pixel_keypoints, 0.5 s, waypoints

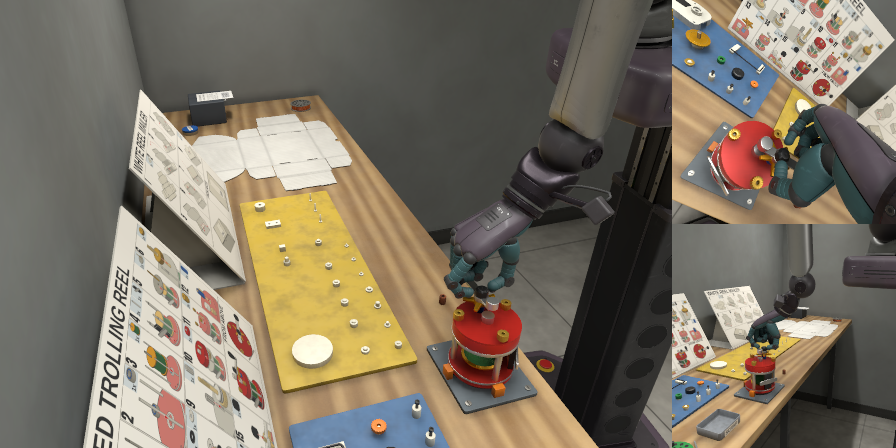R 204 100 749, 3 85 52, -96 17 -22, 12, tips 17 28 107, 18 66 108, 6 43 74, -10 40 66, -21 39 59. Base. Camera 614, -3 -85 -53

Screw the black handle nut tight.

R651497498646594510634614488t499499500i500500500m500500500r500500500l500500500 B500500500
